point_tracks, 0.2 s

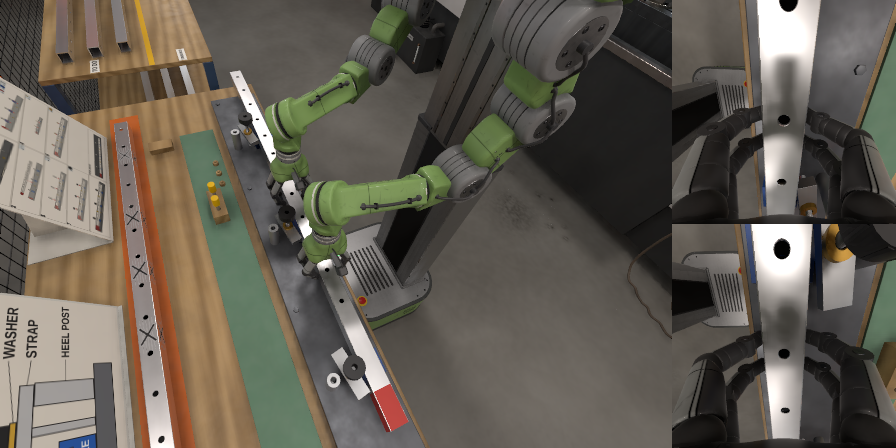R -126 -82 895, -8 56 82, -91 30 -29, 38, tips 18 -27 146, 18 27 146, -18 27 147, -18 -27 146. L -32 102 784, -8 55 83, -91 31 -29, 33, tips 18 24 145, 18 -25 146, -18 -25 146, -18 24 145. Base. Camera 752, 8 -56 -83
0: (288.2, 163.1, 0.796)
1: (299.7, 191.0, 0.903)
2: (279.9, 196.7, 0.886)
3: (0.018, -0.027, 0.146)
4: (0.018, 0.027, 0.146)
5: (-0.018, 0.027, 0.147)
6: (-0.018, -0.027, 0.146)
10: (324.4, 239.8, 0.684)
11: (311.9, 268.6, 0.776)
12: (331.8, 261.1, 0.791)
13: (0.018, 0.024, 0.145)
14: (0.018, -0.025, 0.146)
15: (-0.018, -0.025, 0.146)
16: (-0.018, 0.024, 0.145)
base: (0.000, 0.000, 0.000)

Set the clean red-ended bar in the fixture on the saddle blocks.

0: (288.0, 161.6, 0.792)
1: (300.6, 189.4, 0.900)
2: (278.8, 195.7, 0.882)
3: (0.018, -0.032, 0.146)
4: (0.018, 0.032, 0.146)
5: (-0.018, 0.032, 0.147)
6: (-0.018, -0.031, 0.146)
10: (325.2, 242.4, 0.684)
11: (315.5, 269.8, 0.778)
12: (329.8, 264.4, 0.789)
13: (0.018, -0.006, 0.130)
14: (0.018, 0.018, 0.122)
15: (-0.018, 0.018, 0.122)
16: (-0.018, -0.017, 0.123)
